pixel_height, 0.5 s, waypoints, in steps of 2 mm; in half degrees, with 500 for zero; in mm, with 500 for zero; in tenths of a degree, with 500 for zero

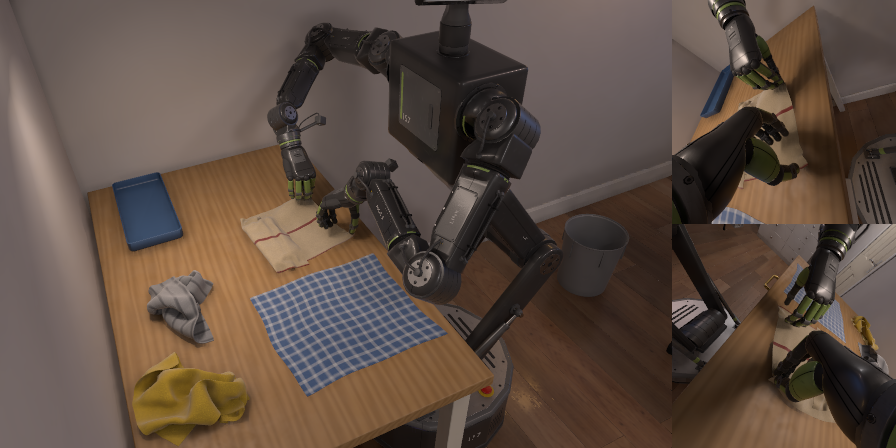R -110 855 1262, 0 100 -1, 40 -1 -91, 0, tips 14 36 123, 21 46 124, 6 47 125, -13 47 121, -27 49 109. L -15 860 1130, -1 100 0, 77 1 -64, 46, tips 15 -17 125, 21 -77 125, 4 -77 125, -13 -78 122, -28 -80 109. Base. Camera 1672, -2 60 80, 100 4 0

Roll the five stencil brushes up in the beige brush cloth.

R306194408t505530486i498483492m499490495r500501500l500500500 L340224404500501500499t500499500i500500500m500500500r500500500l500501500 B499500500
